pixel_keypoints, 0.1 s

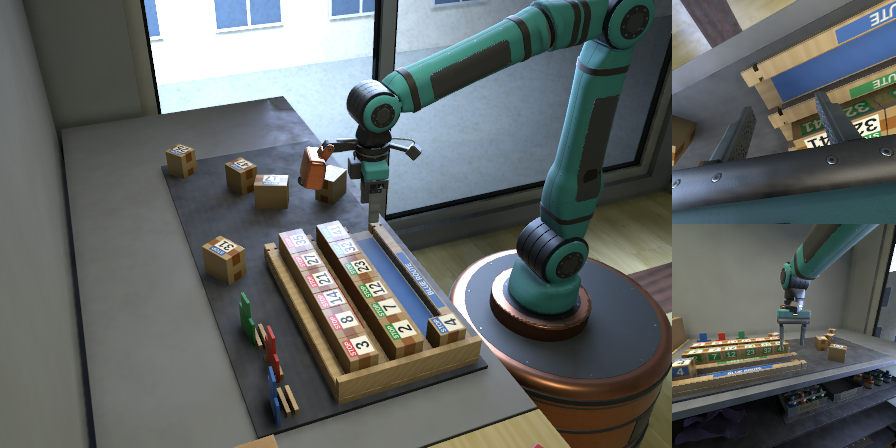R 70 -35 1367, 0 84 55, 17 54 -82, 66. Camera 852, 0 -83 -56

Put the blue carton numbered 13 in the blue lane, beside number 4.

R520373544509434539528461547
